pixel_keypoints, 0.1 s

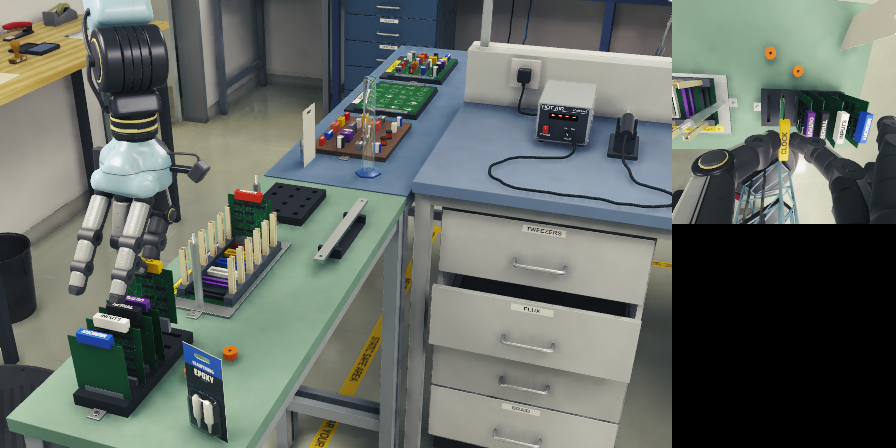R -267 46 1138, -2 92 39, -34 36 -87, 4, tips 0 -15 175, 30 111 168, 0 13 177, -30 111 168. Camera 1470, 0 -89 -46

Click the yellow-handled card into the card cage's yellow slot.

R301376483311497483304505486t500528485i500495503m500456471r500492505
